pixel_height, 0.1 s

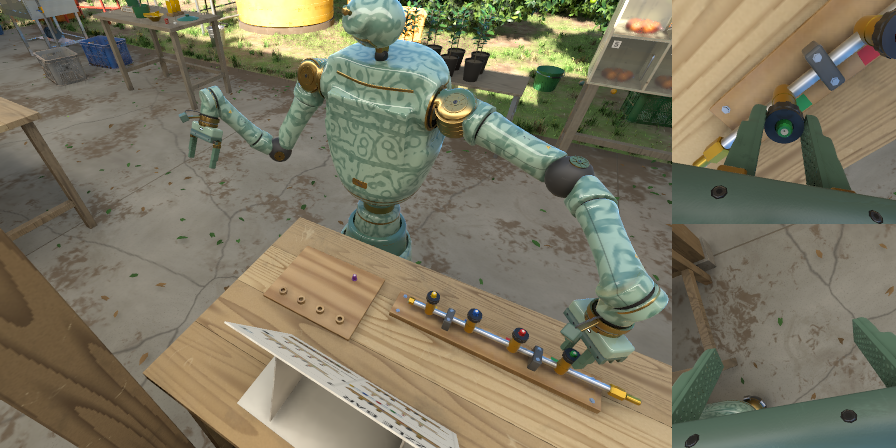R -476 649 1062, -29 88 -38, -80 0 60, 110. L 494 687 353, 0 100 0, -11 0 99, 30. Base. Camera 791, 0 67 74, 100 0 0

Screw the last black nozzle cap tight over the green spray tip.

R201159142 L571353103501557501494 B500500500
